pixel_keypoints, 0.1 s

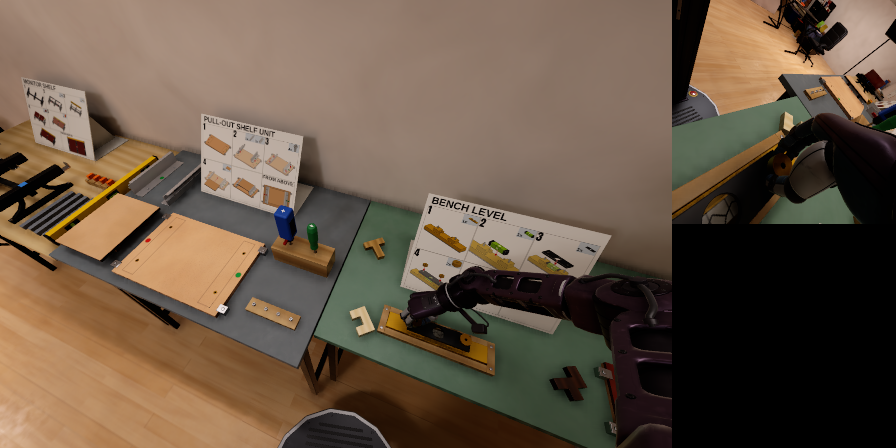R 208 254 701, 1 64 77, -100 2 -1, 19, tips 14 23 104, 20 55 105, 5 55 105, -8 35 48, -18 35 43. Base. Camera 1587, 0 -64 -77

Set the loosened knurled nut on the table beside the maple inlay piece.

R590615501581639507575647495t499520493i499492498m500491496r499501499l500499501 B500500500
